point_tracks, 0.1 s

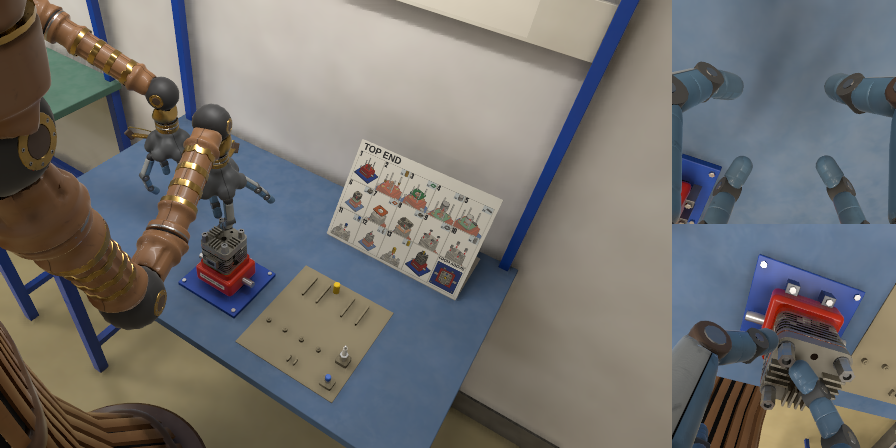R -287 -15 1307, -9 71 70, 52 63 -57, 23, tips 0 -21 179, 136 0 165, -1 22 178, -135 0 166. L -459 -123 1498, -9 72 69, -63 -58 52, 101, tips 0 60 179, 61 0 179, 0 -60 179, -60 0 179. Base. Camera 1108, 9 -71 -69
0: (216.8, 180.5, 1.222)
1: (216.9, 211.7, 1.319)
2: (223.7, 222.6, 1.294)
3: (0.000, -0.021, 0.179)
4: (0.136, 0.000, 0.165)
5: (-0.001, 0.022, 0.178)
6: (-0.135, 0.000, 0.166)
10: (169.7, 145.9, 1.415)
11: (165.4, 169.0, 1.529)
12: (185.1, 191.8, 1.466)
13: (0.000, 0.060, 0.179)
14: (0.061, 0.000, 0.179)
15: (0.000, -0.060, 0.179)
16: (-0.060, 0.000, 0.179)
base: (0.000, 0.000, 0.000)

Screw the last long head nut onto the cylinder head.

0: (217.0, 180.3, 1.221)
1: (214.0, 213.2, 1.313)
2: (226.5, 220.9, 1.298)
4: (0.144, 0.000, 0.159)
5: (-0.001, 0.021, 0.178)
6: (-0.144, 0.000, 0.159)
10: (169.8, 146.0, 1.415)
11: (165.5, 169.1, 1.529)
12: (185.2, 191.8, 1.467)
14: (0.062, 0.000, 0.179)
